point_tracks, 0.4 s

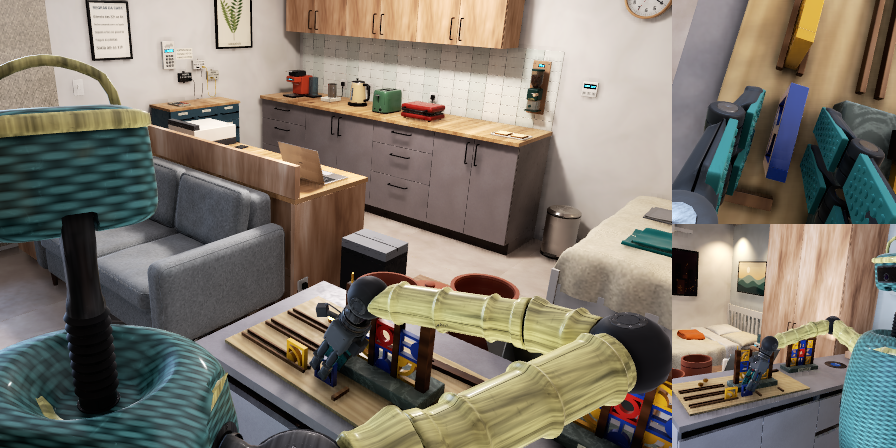R -17 311 1298, -36 71 60, 68 -24 69, 40. Base. Camera 821, 4 -93 -36
0: (347.2, 329.4, 1.226)
1: (318.0, 366.8, 1.278)
2: (336.3, 356.0, 1.319)
base: (0.000, 0.000, 0.000)

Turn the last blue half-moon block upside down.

0: (361.2, 350.7, 1.211)
1: (320.1, 370.9, 1.275)
2: (338.4, 360.0, 1.316)
